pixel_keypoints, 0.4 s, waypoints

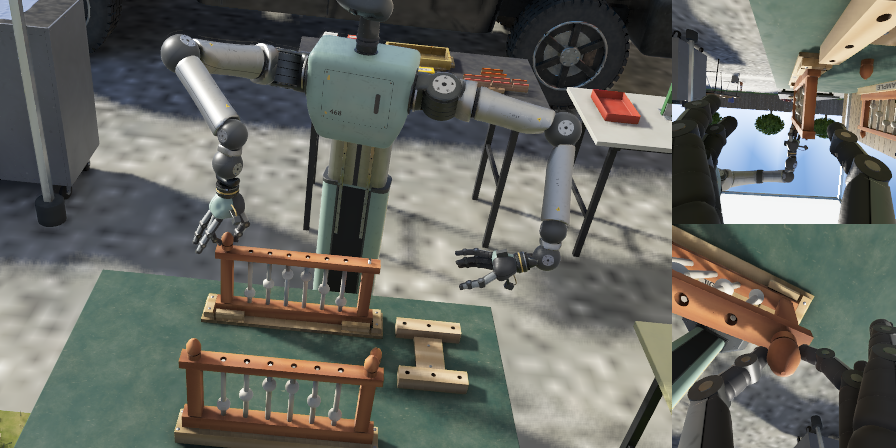R -292 39 1908, -9 82 57, -89 19 -42, 25, tips 0 -23 145, 23 86 142, 0 20 146, -23 80 144. L 371 143 2046, -95 21 21, -5 57 -82, 93, tips 0 55 149, 23 -69 148, 0 -56 150, -23 -70 147. Base. Camera 2199, 9 -81 -57

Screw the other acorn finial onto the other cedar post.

R391466501396520500386523503t500512496i500500500m500481493r500500500 L668560500629597493624549506t500522496i500466481m500482496r500469483 B500500500
